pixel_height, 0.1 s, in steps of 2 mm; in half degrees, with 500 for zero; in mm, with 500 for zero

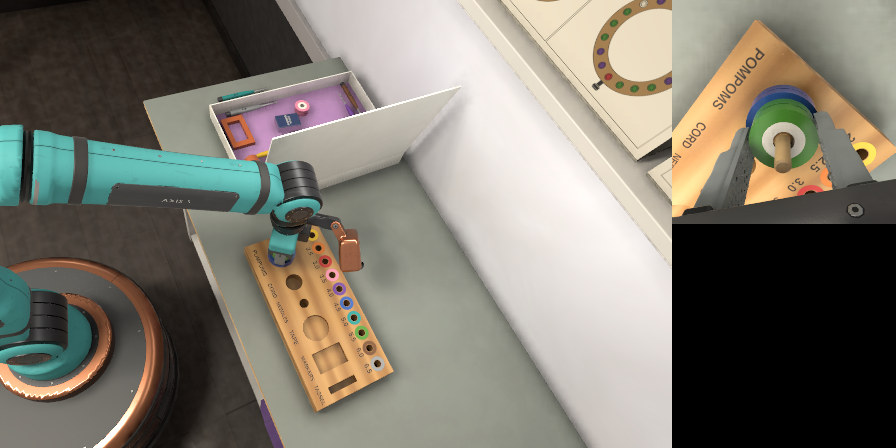R 54 890 414, 0 100 0, 16 0 99, 47. Camera 1743, 16 87 47, 98 -18 0

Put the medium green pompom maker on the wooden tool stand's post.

R282246426500500500510
